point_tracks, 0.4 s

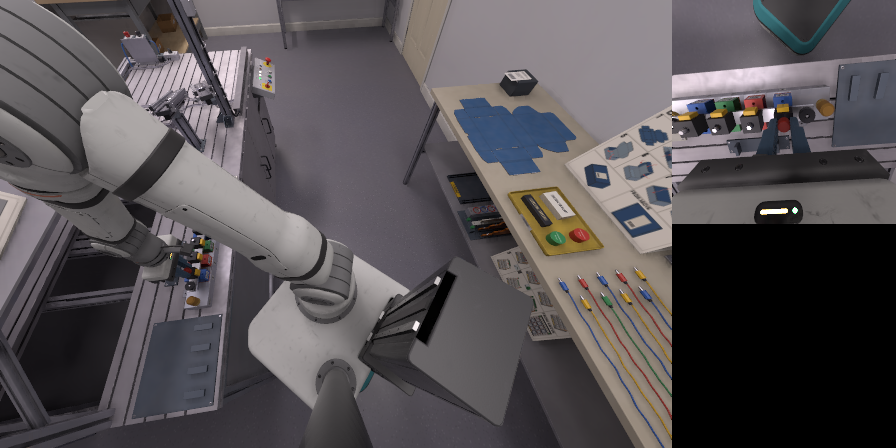R -435 134 647, 0 49 87, 14 86 -48, 17. Base. Camera 734, 0 -49 -87
0: (155.6, 254.1, 0.543)
1: (185.8, 263.2, 0.656)
2: (183.4, 275.5, 0.639)
base: (0.000, 0.000, 0.000)

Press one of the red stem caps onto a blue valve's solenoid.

0: (156.0, 254.2, 0.544)
1: (186.5, 260.9, 0.661)
2: (183.1, 278.3, 0.636)
